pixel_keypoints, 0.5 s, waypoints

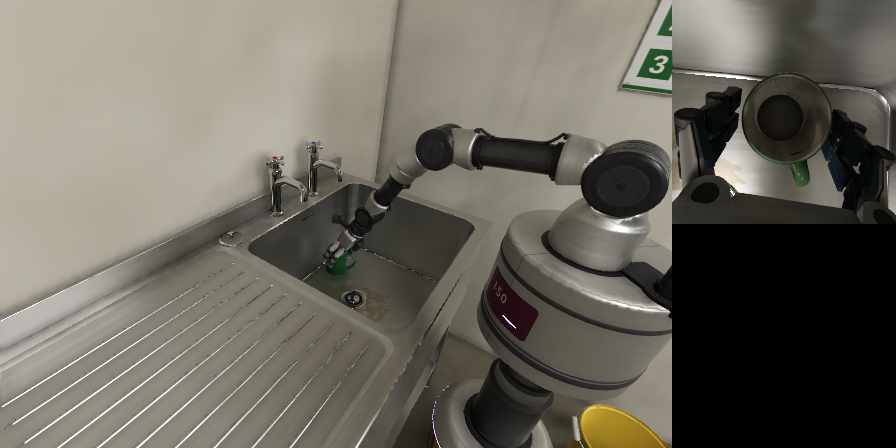R 7 115 1262, -39 57 73, 68 -36 64, 95. Camera 840, 6 -84 -53

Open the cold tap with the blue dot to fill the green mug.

R528480423502520426524501430
